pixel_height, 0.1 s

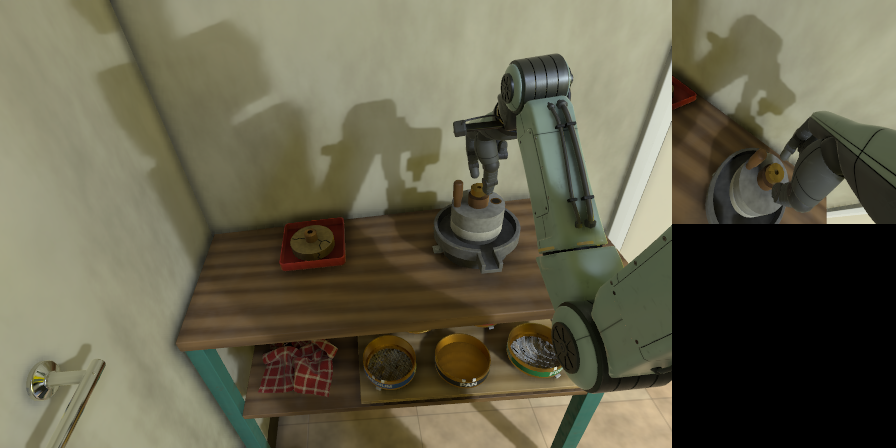R 219 465 679, 0 100 1, -3 -1 100, 22, tips 13 27 148, 21 85 150, 8 53 79, -14 50 70. Base. Camera 647, -9 62 78, 99 14 0

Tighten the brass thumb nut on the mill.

R481168206500500500515t505490501i498513500m500500507r500498508
